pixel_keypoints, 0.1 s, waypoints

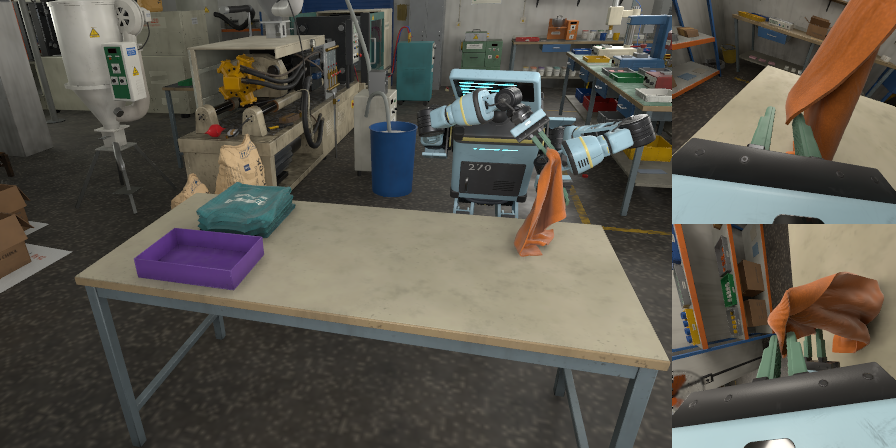R 671 -233 1502, 57 81 -12, -73 57 37, 10. L 744 -76 1580, -10 64 -76, -99 -2 10, 25. Base. Camera 788, -3 -90 -43

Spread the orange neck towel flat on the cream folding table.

R687344500713385501708391499 L713434498713464498730464498 B500500500
